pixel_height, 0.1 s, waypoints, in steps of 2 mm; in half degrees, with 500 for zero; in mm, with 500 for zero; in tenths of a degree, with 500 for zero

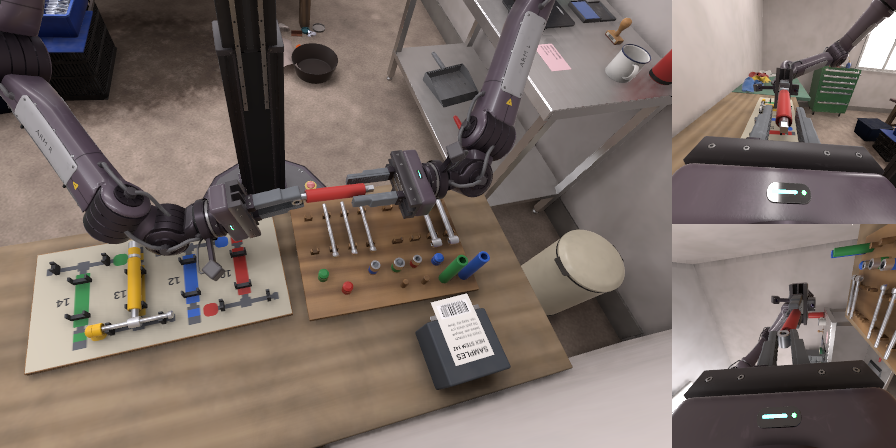R -11 510 324, 95 -20 23, 20 98 5, 17. L 91 512 348, -97 -1 -23, -23 -1 97, 33. Base. Camera 1522, 10 87 48, 99 -11 0

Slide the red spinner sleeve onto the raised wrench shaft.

R293196507500499499483 L356189505500500500503 B500500500
